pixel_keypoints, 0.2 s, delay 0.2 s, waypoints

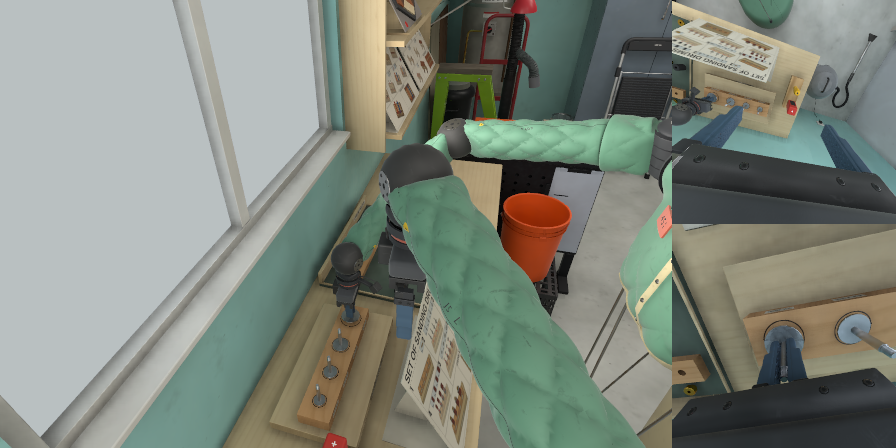R 44 260 1261, 6 80 59, -26 59 -77, 9. L 111 114 637, 7 81 59, -26 58 -77, 110. Base. Camera 1058, -6 -80 -59

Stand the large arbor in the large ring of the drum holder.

R512589505515628502512636508 L575518500566661500577568500 B500500500
